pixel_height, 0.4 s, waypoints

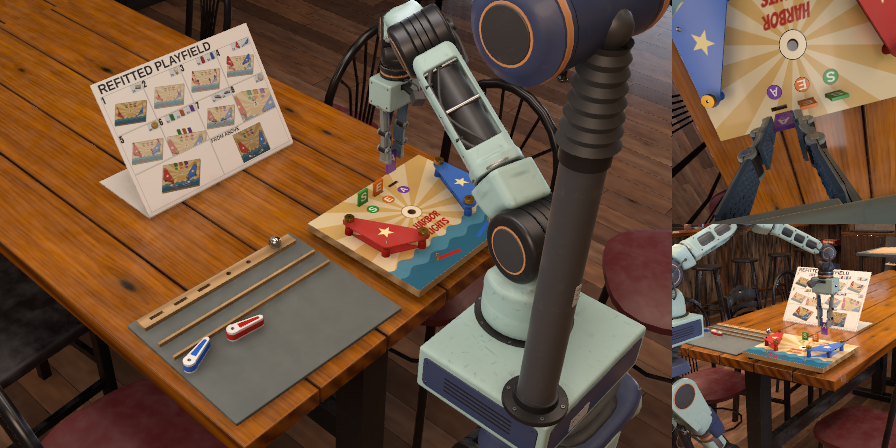R 121 1033 1591, 0 100 -1, -69 -1 -72, 27. Base. Camera 1154, 0 61 79, 100 0 0

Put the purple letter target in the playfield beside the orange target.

R393158095501500500492 B500500500
